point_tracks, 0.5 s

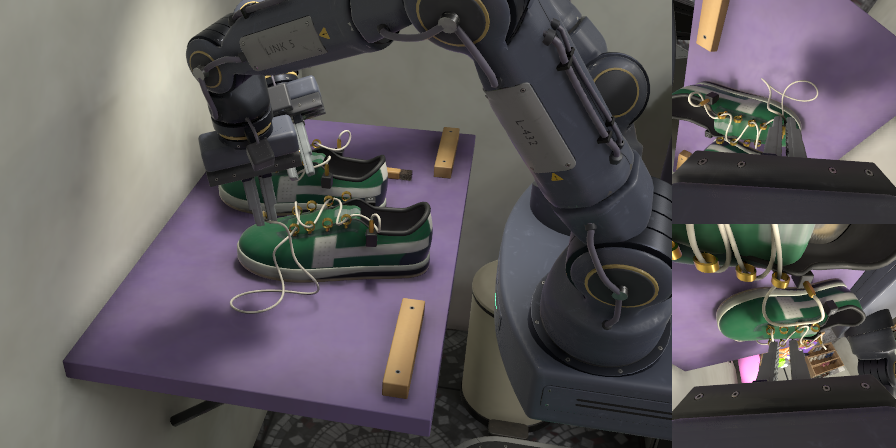R -50 -78 1093, 27 95 -15, 96 -28 -7, 13. L -90 -14 974, 12 76 64, -97 24 -11, 5. Base. Camera 645, 0 -84 -54
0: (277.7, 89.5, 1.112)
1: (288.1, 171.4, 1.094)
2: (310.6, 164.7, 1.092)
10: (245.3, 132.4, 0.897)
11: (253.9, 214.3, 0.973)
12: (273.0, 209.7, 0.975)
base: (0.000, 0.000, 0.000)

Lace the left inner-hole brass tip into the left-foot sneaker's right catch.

0: (283.1, 104.6, 1.124)
1: (293.3, 185.8, 1.106)
2: (315.6, 179.2, 1.104)
10: (263.8, 120.6, 0.947)
11: (281.7, 197.6, 1.023)
12: (296.4, 194.2, 1.022)
